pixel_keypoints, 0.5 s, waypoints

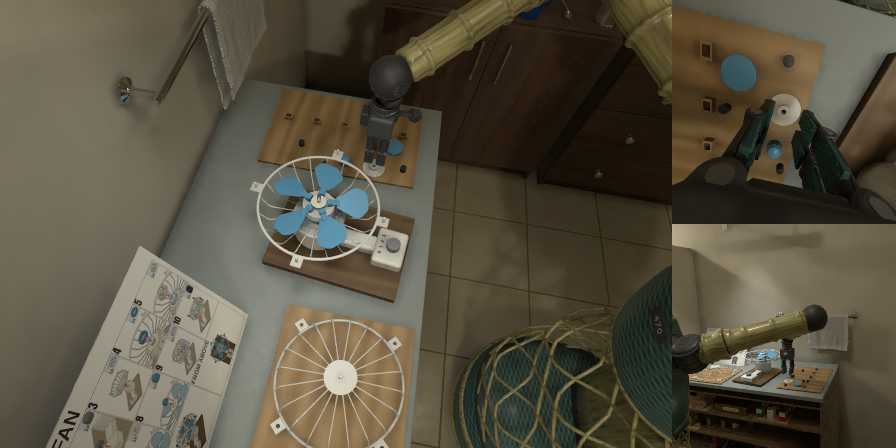R 101 -180 1105, -4 51 86, -26 83 -50, 34. Base. Camera 939, 4 -50 -86

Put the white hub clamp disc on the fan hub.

R544361539540396535535420536 B500500500
